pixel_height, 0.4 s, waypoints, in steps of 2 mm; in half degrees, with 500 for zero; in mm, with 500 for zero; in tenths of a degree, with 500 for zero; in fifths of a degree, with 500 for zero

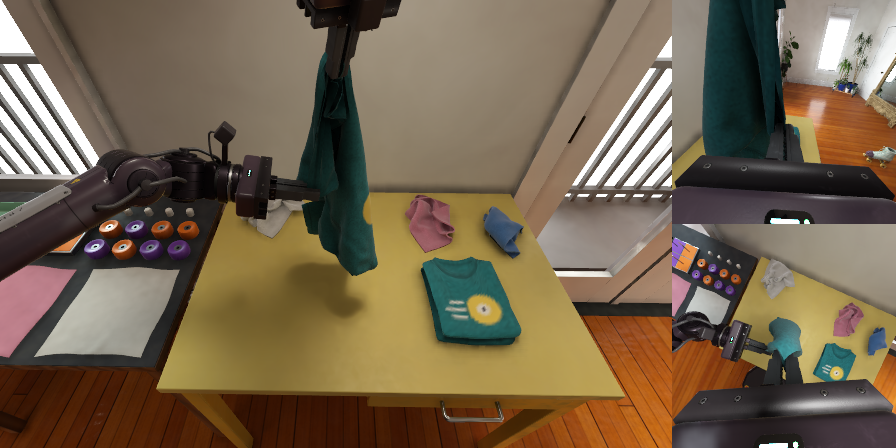R 2 160 462, -16 94 30, 88 -1 48, 4. L -40 356 428, 98 21 7, 7 0 -100, 2. Base. Head 0 45. Camera 1532, 0 71 70, 100 0 0

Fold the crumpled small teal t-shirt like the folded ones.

R337064687500500500499 L312193586500500500498 B500500500
